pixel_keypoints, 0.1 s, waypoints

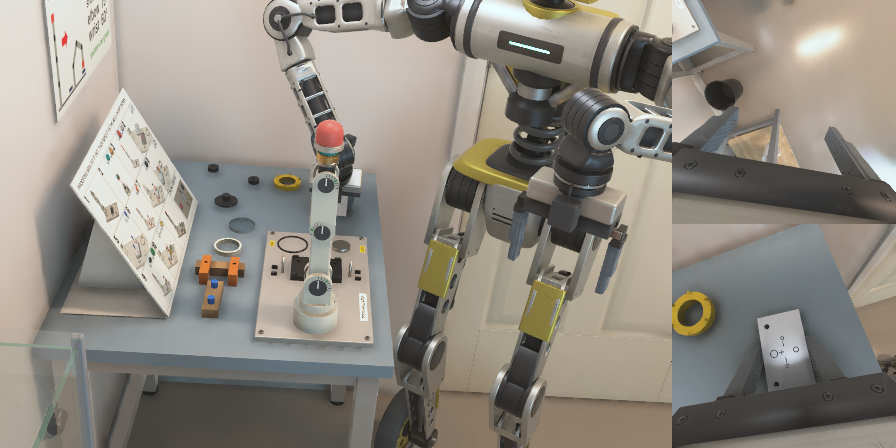R -1 -52 1880, -2 43 90, 99 11 -3, 55. L 290 55 1089, -8 86 51, 83 34 -44, 110. Base. Camera 936, 8 -86 -51

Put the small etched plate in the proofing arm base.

R499426500486462500512467499 L740441500 B500500500
